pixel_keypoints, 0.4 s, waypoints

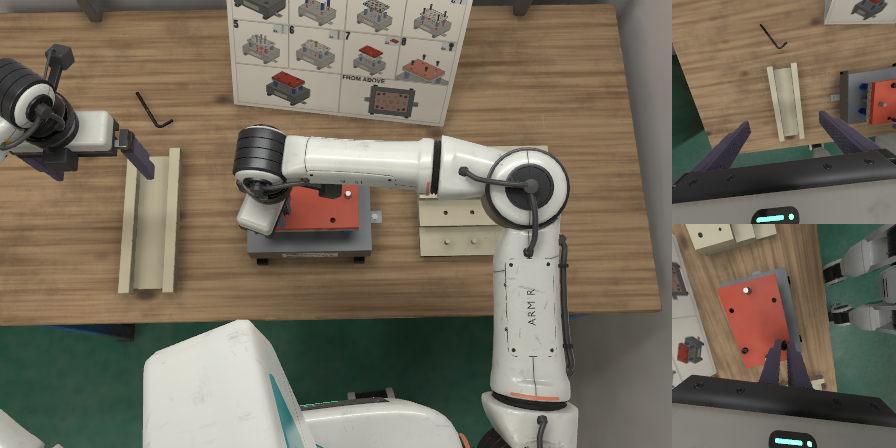R -88 -15 954, 0 25 97, -35 91 -23, 12. L -357 -82 913, -1 25 97, 100 -2 1, 128. Base. Camera 1104, 1 -25 -97

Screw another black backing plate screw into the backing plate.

R437452503448475502442497503 L235376500316419500220421500 B499500500
